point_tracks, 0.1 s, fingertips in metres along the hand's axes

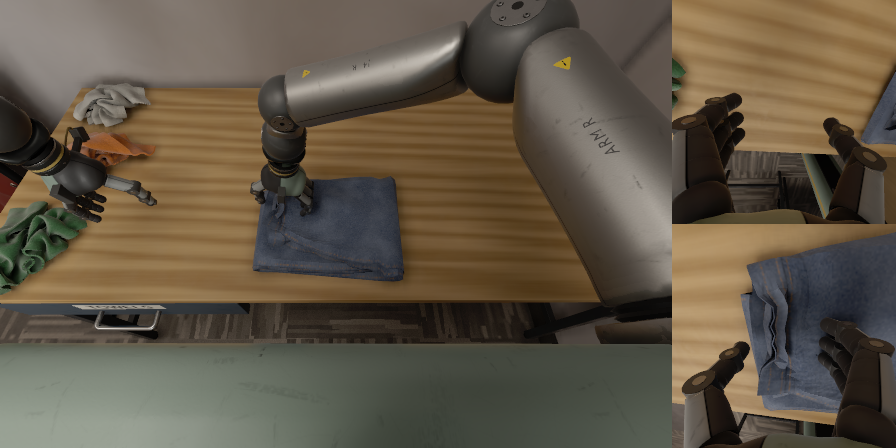R -126 -54 710, -17 39 90, 99 9 15, 82, tips 0 -51 145, 23 49 147, 0 49 146, -23 49 147. L -440 -42 613, 10 40 91, 99 -13 -5, 94, tips 0 57 145, 23 -55 147, 0 -55 147, -23 -56 147. Base. Head 0 60. Camera 1429, 0 -49 -87
0: (282.7, 172.6, 0.602)
1: (260.3, 198.1, 0.703)
2: (303.6, 202.2, 0.718)
3 thumb: (0.000, -0.051, 0.145)
4 index: (0.023, 0.049, 0.147)
5 middle: (0.000, 0.049, 0.146)
6 ring: (-0.023, 0.049, 0.147)
10: (67.4, 169.7, 0.504)
11: (147.6, 198.8, 0.611)
12: (94.4, 206.3, 0.616)
13 thumb: (0.000, 0.057, 0.145)
14 index: (0.023, -0.055, 0.147)
15 middle: (0.000, -0.055, 0.147)
16 ring: (-0.023, -0.056, 0.147)
base: (0.000, 0.000, 0.000)
head: (0.001, 1.052)

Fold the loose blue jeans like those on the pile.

0: (284.1, 172.9, 0.603)
1: (258.4, 197.4, 0.700)
2: (301.5, 202.7, 0.720)
3 thumb: (0.000, -0.050, 0.145)
5 middle: (0.000, 0.048, 0.146)
10: (67.3, 169.7, 0.504)
11: (147.6, 198.8, 0.610)
12: (94.1, 206.3, 0.616)
